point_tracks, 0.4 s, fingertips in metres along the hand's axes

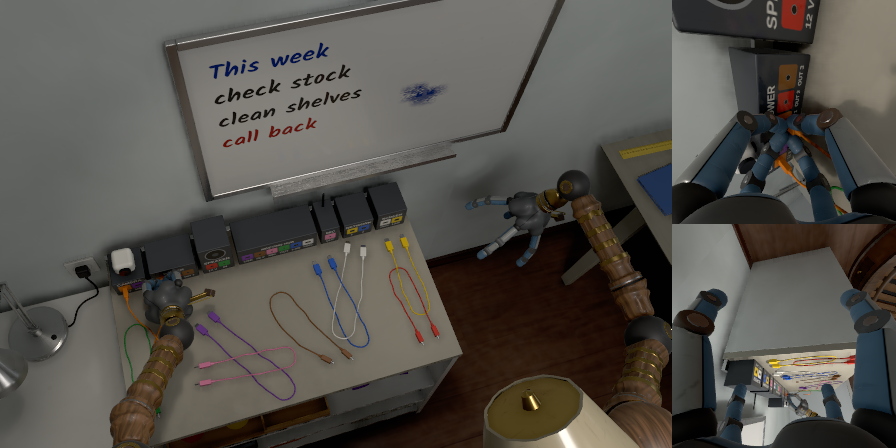R 461 28 1892, -53 45 72, -51 50 -70, 195, tips 0 -110 179, 109 0 179, 0 109 179, -109 0 179. L -478 165 1816, -34 -36 87, 80 38 47, 7, tips 0 19 177, 10 4 173, -4 -8 172, -21 -4 178. Base. Camera 1755, 4 -47 -88
0: (526.0, 213.6, 1.806)
1: (507.3, 214.3, 1.967)
2: (481.9, 252.8, 1.817)
3 thumb: (0.000, -0.110, 0.179)
4 index: (0.109, 0.000, 0.179)
5 middle: (0.000, 0.109, 0.179)
6 ring: (-0.109, 0.000, 0.179)
10: (167.6, 302.6, 1.712)
11: (166.8, 284.1, 1.823)
12: (157.8, 280.8, 1.810)
13 thumb: (0.000, 0.019, 0.177)
14 index: (0.010, 0.004, 0.173)
15 middle: (-0.004, -0.008, 0.172)
16 ring: (-0.021, -0.004, 0.178)
base: (0.000, 0.000, 0.000)

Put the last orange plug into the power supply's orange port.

10: (166.9, 303.8, 1.687)
11: (169.5, 286.2, 1.802)
12: (153.5, 280.4, 1.780)
13 thumb: (0.000, 0.025, 0.178)
14 index: (0.022, 0.001, 0.177)
15 middle: (-0.001, -0.022, 0.177)
16 ring: (-0.026, 0.000, 0.179)
